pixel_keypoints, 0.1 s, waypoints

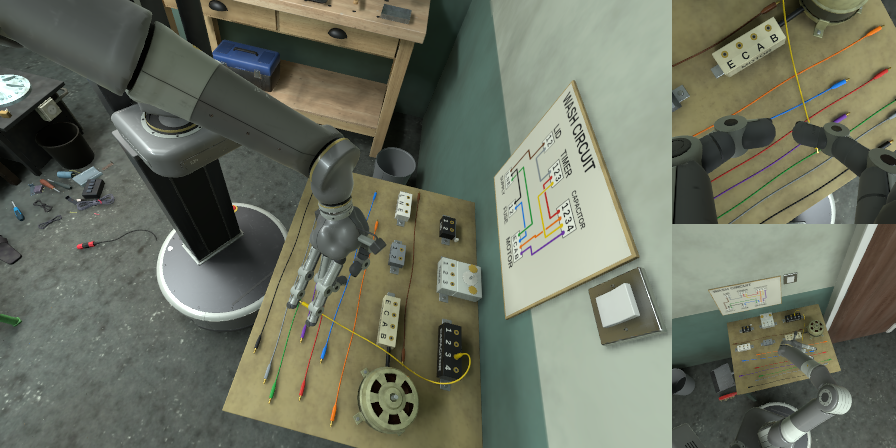R 27 115 654, 15 79 59, -73 49 -48, 14, tips 0 -20 158, 30 124 157, 0 18 160, -30 125 157. Base. Camera 760, 11 -53 -84

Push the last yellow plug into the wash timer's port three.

R478507487488554513478569512t500499500i500500500m500501500r500500500
